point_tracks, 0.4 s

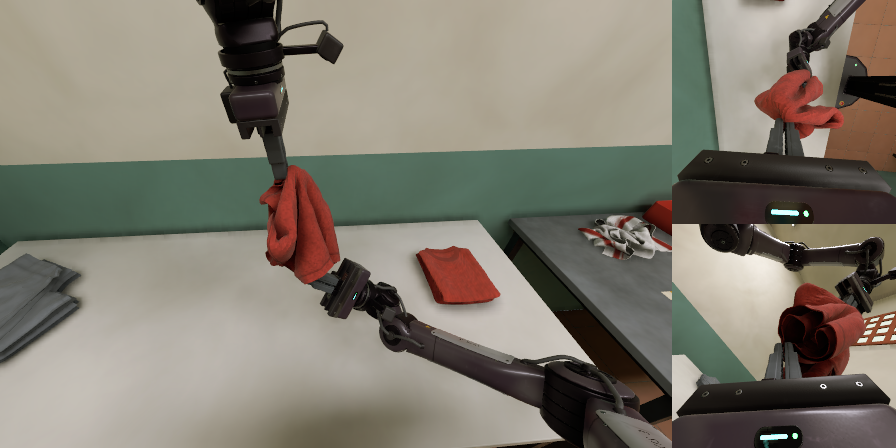R -53 97 475, -75 -38 -54, 47 -88 -3, 3. L -83 -83 381, 7 72 69, 6 68 -73, 3. Base. Head 3 39. Camera 660, 0 -77 -63
0: (352.5, 290.4, 0.539)
1: (303.8, 280.1, 0.475)
2: (309.4, 269.6, 0.474)
10: (257.4, 78.3, 0.298)
11: (278.8, 171.9, 0.372)
12: (280.4, 163.8, 0.389)
base: (0.000, 0.000, 0.000)
head: (0.052, 0.682)

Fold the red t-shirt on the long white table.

0: (369.2, 285.5, 0.523)
1: (317.3, 274.9, 0.469)
2: (321.7, 264.6, 0.469)
10: (255.7, 78.8, 0.296)
11: (279.0, 171.7, 0.372)
12: (280.3, 164.4, 0.387)
head: (0.050, 0.684)
